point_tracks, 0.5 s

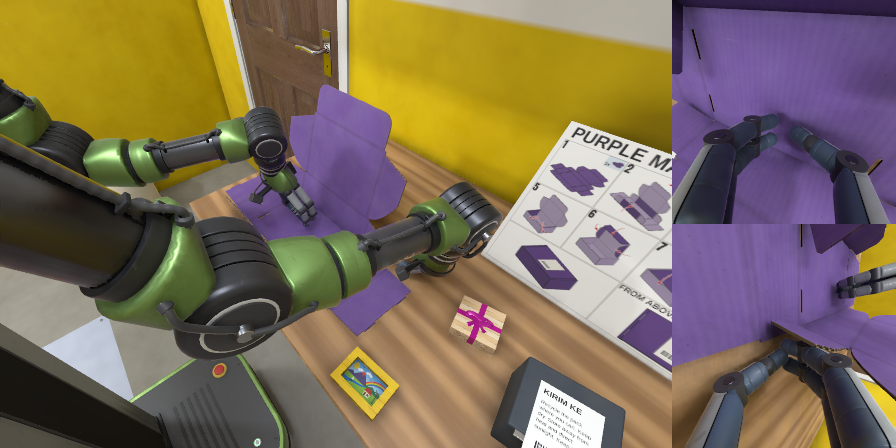R 115 61 668, -49 6 87, -47 -86 -20, 0, tips 0 -4 145, 12 4 146, -12 5 146. L -77 -18 758, 44 74 51, -58 -20 79, 12, tips 0 15 145, 12 -14 147, -12 -14 147. Base. Camera 1371, -3 -70 -71
0: (430.8, 252.7, 0.564)
1: (390.6, 255.5, 0.670)
2: (386.5, 247.6, 0.666)
3: (0.000, -0.004, 0.145)
4: (0.012, 0.004, 0.146)
5: (-0.012, 0.005, 0.146)
10: (277.1, 175.2, 0.696)
11: (300.0, 214.5, 0.770)
12: (306.7, 216.9, 0.745)
13: (0.000, 0.015, 0.145)
14: (0.012, -0.014, 0.147)
15: (-0.012, -0.014, 0.147)
base: (0.000, 0.000, 0.000)

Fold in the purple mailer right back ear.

0: (366.8, 257.0, 0.547)
1: (351.4, 257.4, 0.664)
2: (347.0, 249.2, 0.663)
3: (0.000, -0.003, 0.145)
4: (0.012, 0.003, 0.145)
5: (-0.012, 0.003, 0.146)
10: (276.9, 179.2, 0.706)
11: (296.4, 216.9, 0.790)
12: (308.9, 221.5, 0.743)
13: (0.000, 0.043, 0.150)
